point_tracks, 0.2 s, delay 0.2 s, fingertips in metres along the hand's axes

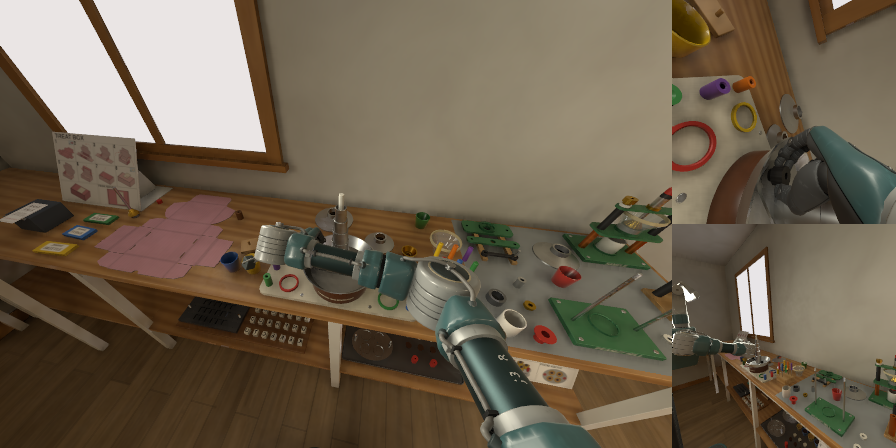R -52 98 660, 49 61 62, -11 -66 74, 17, tips 8 29 124, 24 60 124, 7 62 124, -10 43 56, -22 42 51. Base. Camera 606, 0 -75 -66
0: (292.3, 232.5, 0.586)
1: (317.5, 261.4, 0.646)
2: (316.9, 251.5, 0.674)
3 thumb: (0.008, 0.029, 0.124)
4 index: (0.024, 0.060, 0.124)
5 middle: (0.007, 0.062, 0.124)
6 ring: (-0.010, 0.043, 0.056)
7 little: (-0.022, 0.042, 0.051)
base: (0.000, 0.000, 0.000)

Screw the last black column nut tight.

0: (291.8, 232.5, 0.586)
1: (317.3, 262.2, 0.643)
2: (316.7, 251.2, 0.674)
3 thumb: (0.008, 0.026, 0.124)
4 index: (0.024, 0.062, 0.124)
5 middle: (0.007, 0.064, 0.124)
6 ring: (-0.011, 0.043, 0.056)
